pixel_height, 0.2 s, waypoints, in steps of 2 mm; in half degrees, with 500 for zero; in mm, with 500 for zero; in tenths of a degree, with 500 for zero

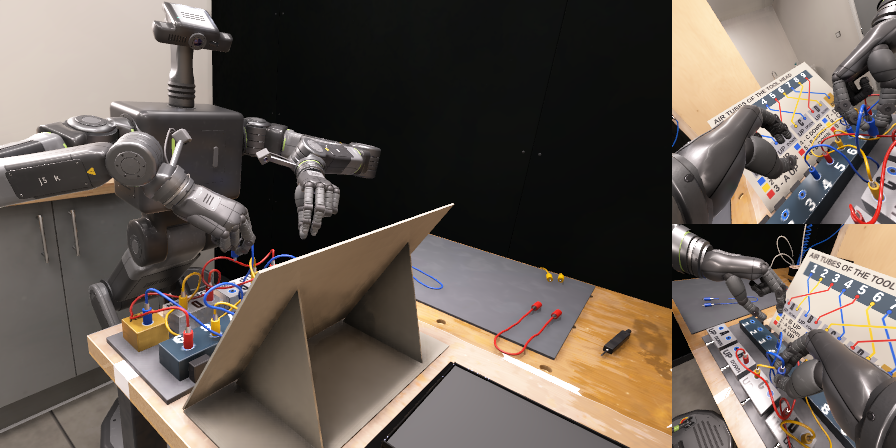R -161 284 689, 13 89 44, 98 -6 -18, 6, tips 15 35 124, 23 56 125, 5 56 125, -10 42 56, -22 41 51. L -35 260 737, 1 83 -55, -31 53 79, 26, tips 15 -26 125, 23 -68 126, 7 -67 126, -10 -41 66, -22 -39 59. Base. Camera 1292, 3 32 95, 100 -8 0

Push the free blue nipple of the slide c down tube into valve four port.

R231259486505500505494t499511496i499495498m500492496r500500500l500500500 L304226517492498490501t500500500i500500500m500501500r500500500l500500500 B500500500
